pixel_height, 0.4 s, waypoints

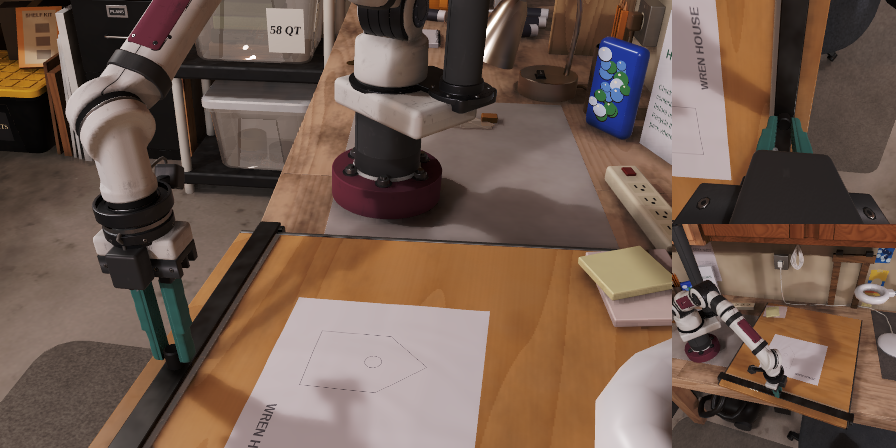R -165 472 543, 10 99 -3, -96 10 25, 17. Camera 534, 0 52 86, 100 0 0

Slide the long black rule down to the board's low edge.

R164345061500500501483
